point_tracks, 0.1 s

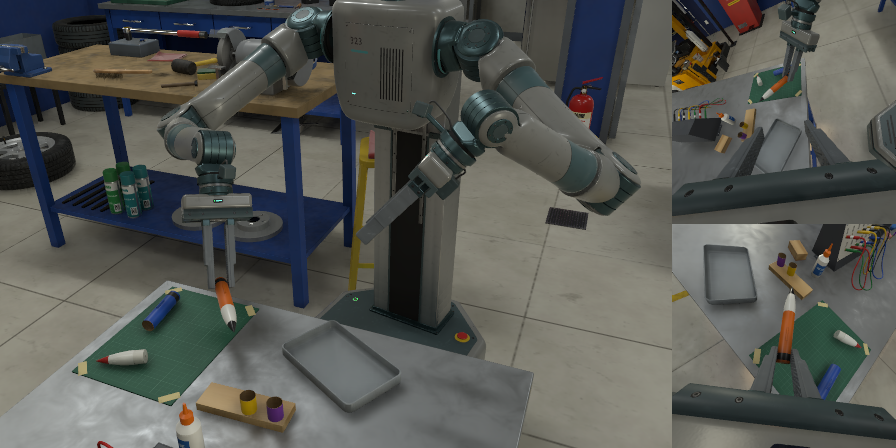R -217 110 1139, 8 99 -12, -95 4 -31, 24. L 58 7 1008, -68 65 33, 24 -23 94, 75. Camera 704, -2 -88 -47
0: (216.6, 218.3, 1.154)
1: (231.9, 280.3, 1.146)
2: (208.2, 281.9, 1.132)
10: (422.5, 178.9, 0.968)
11: (375.1, 221.0, 1.053)
12: (364.5, 234.4, 0.963)

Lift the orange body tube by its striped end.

0: (210.9, 215.6, 1.150)
1: (230.2, 276.6, 1.146)
2: (208.9, 279.5, 1.126)
10: (380.9, 187.9, 0.973)
11: (344.6, 234.0, 1.059)
12: (325.2, 243.8, 0.979)
